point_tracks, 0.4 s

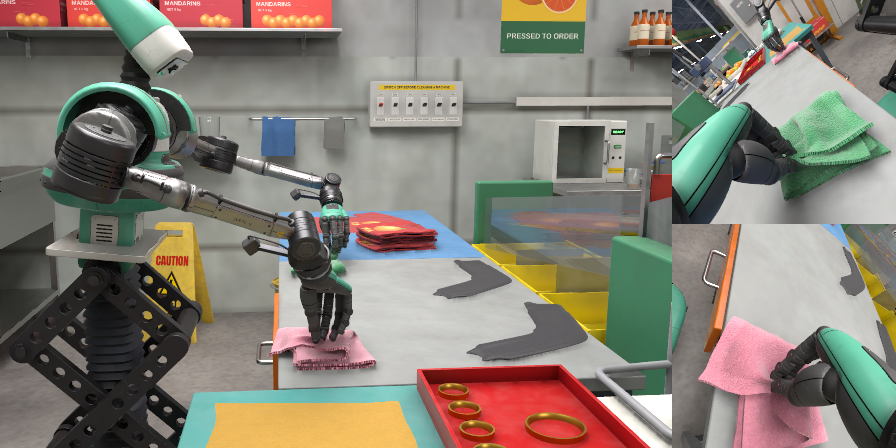R -32 194 1241, -1 99 15, 35 -14 93, 0, tips 16 40 125, 23 52 126, 8 50 126, -13 47 122, -27 49 109. L -20 68 1895, 2 99 -16, -7 16 98, 0, tips 14 -37 126, 21 -51 126, 1 -50 125, -12 -47 122, -28 -49 110. Base. Camera 1240, 0 -99 -17
0: (317.3, 266.4, 1.222)
1: (315.0, 334.5, 1.231)
2: (319.2, 331.3, 1.250)
3: (0.016, 0.040, 0.125)
4: (0.023, 0.052, 0.126)
5: (0.008, 0.050, 0.126)
6: (-0.013, 0.047, 0.122)
7: (-0.027, 0.049, 0.109)
10: (326.9, 204.5, 1.914)
11: (327.5, 248.7, 1.905)
12: (327.9, 247.8, 1.885)
13: (0.014, -0.037, 0.126)
14: (0.021, -0.051, 0.126)
15: (0.001, -0.050, 0.125)
16: (-0.012, -0.047, 0.122)
17: (-0.028, -0.049, 0.110)
base: (0.000, 0.000, 0.000)

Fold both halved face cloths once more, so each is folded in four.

0: (330.1, 265.7, 1.202)
1: (328.9, 334.1, 1.217)
2: (330.5, 330.0, 1.237)
3: (0.021, 0.081, 0.102)
4: (0.018, 0.029, 0.115)
5: (0.005, 0.038, 0.119)
6: (-0.013, 0.048, 0.122)
10: (331.9, 205.0, 1.921)
11: (332.5, 249.0, 1.910)
12: (333.0, 248.0, 1.890)
13: (0.021, -0.081, 0.101)
14: (0.019, -0.026, 0.114)
15: (0.005, -0.039, 0.119)
